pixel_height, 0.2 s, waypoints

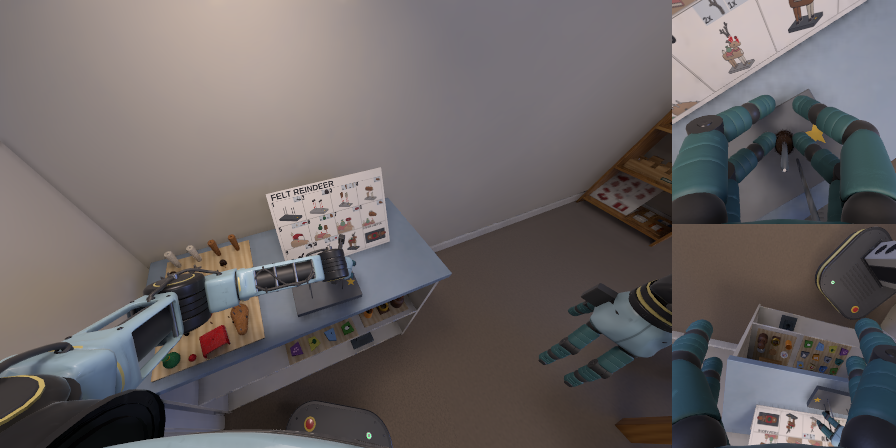R 411 422 113, -1 100 0, -80 -1 -60, 112, tips 19 -66 131, 19 66 131, -19 66 131, -19 -66 131. L 13 641 399, 10 86 51, 98 1 -21, 13, tips 19 14 131, 19 -15 131, -19 -14 131, -19 15 132. Base. Camera 727, 0 73 68, 100 0 0

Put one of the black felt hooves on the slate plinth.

R574341305500500500500t500500500i500500500m500500500r500500500 L339266085500500500501t500500500i500499500m500505498r500492496 B500500500
